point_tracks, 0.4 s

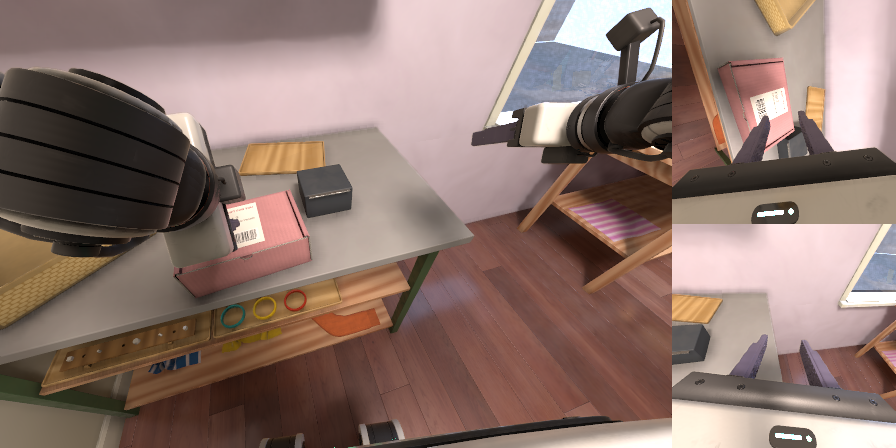R 299 -158 443, -2 -24 97, 100 0 2, 61. L -170 -30 364, -23 -1 97, -24 -97 -7, 53. Base. Camera 437, 0 -68 -73
0: (555.7, 128.7, 0.326)
1: (475.0, 137.6, 0.442)
2: (517.8, 138.1, 0.444)
10: (197.5, 194.5, 0.247)
11: (216.9, 179.4, 0.361)
12: (229.9, 226.2, 0.366)
base: (0.000, 0.000, 0.000)

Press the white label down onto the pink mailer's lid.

0: (555.2, 129.0, 0.327)
1: (474.6, 137.8, 0.443)
2: (517.4, 138.4, 0.444)
10: (194.8, 189.5, 0.240)
11: (214.6, 173.6, 0.354)
12: (229.1, 225.8, 0.359)
